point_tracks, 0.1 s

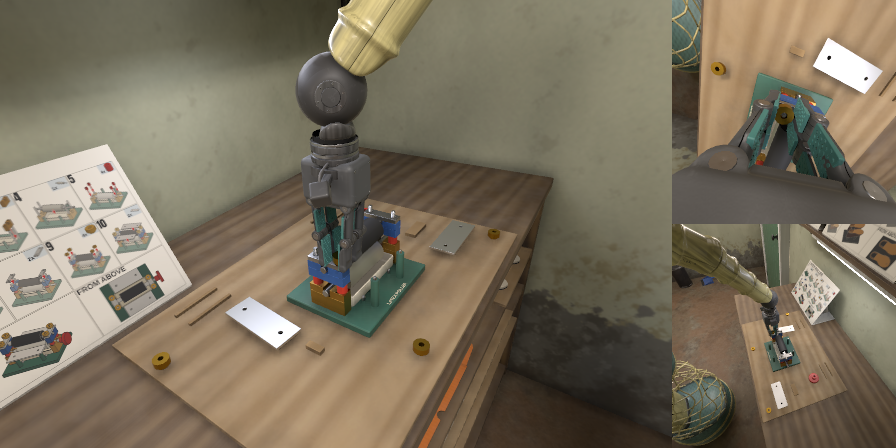R 6 40 590, 5 88 48, -85 -22 49, 21. Base. Camera 464, -5 -87 -48
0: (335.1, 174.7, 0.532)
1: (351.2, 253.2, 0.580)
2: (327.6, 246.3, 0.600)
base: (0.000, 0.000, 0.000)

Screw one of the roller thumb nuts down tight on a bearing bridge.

0: (334.3, 174.1, 0.532)
1: (354.0, 253.6, 0.577)
2: (324.9, 244.9, 0.603)
